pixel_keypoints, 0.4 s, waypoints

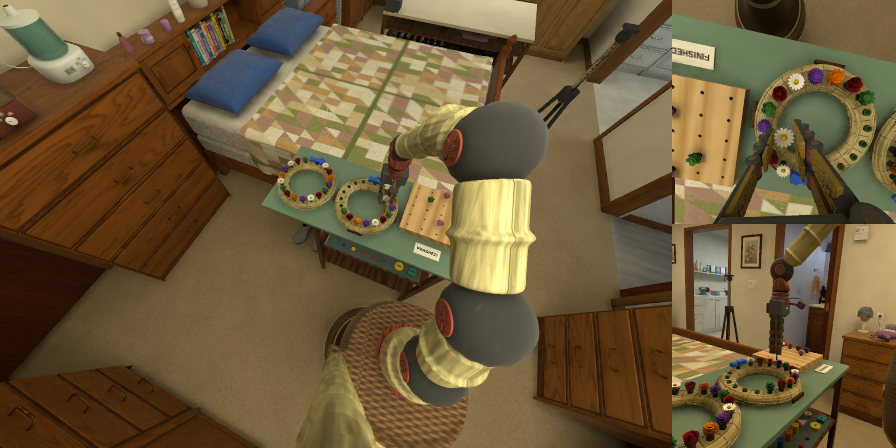R 209 -108 933, 1 45 89, -99 -14 8, 29. Base. Camera 1717, 0 -45 -89

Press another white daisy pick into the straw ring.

R512427507515455507506454505 B500500500
